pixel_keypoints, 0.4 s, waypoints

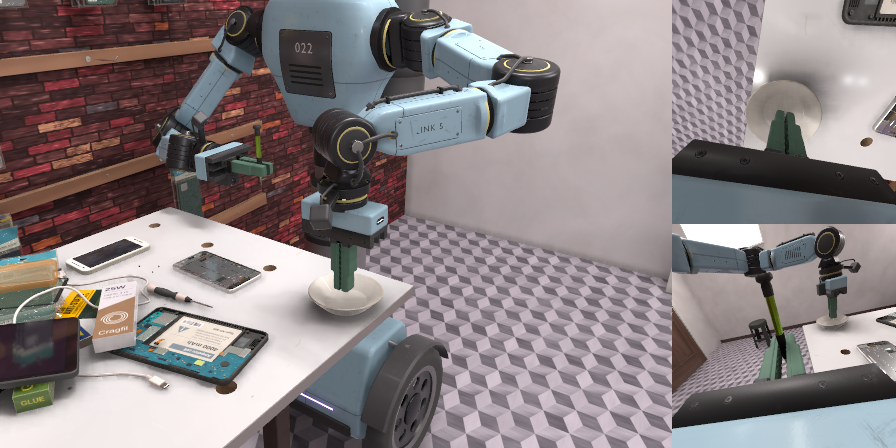R -135 -102 1022, 84 21 -50, -54 34 -77, 8. L 11 81 787, 1 92 40, -84 -21 51, 2. Camera 427, 0 -92 -39

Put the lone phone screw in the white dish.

R380403500431415497423419503 L507483509500593510515601507
